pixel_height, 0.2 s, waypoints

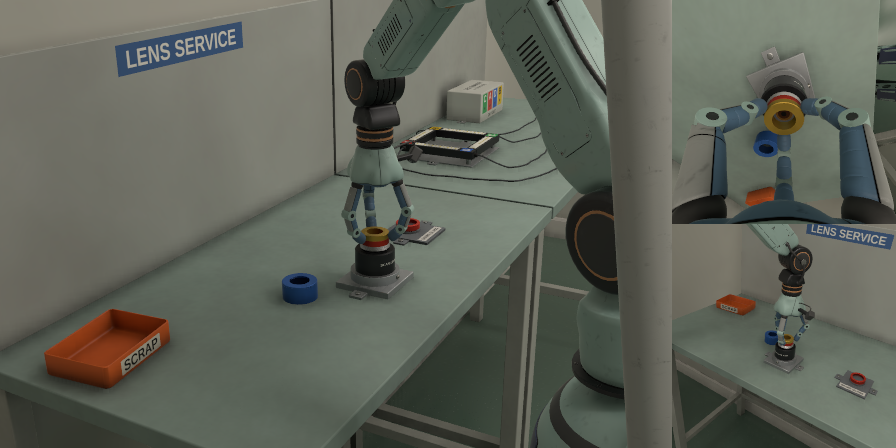R 55 494 1274, 0 100 1, 15 1 -99, 45, tips 0 -30 146, 26 15 146, -27 16 147. Base. Camera 590, -1 35 94, 100 2 0

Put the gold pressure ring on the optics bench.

R374229097500500500481t500512496i485491494m515491494
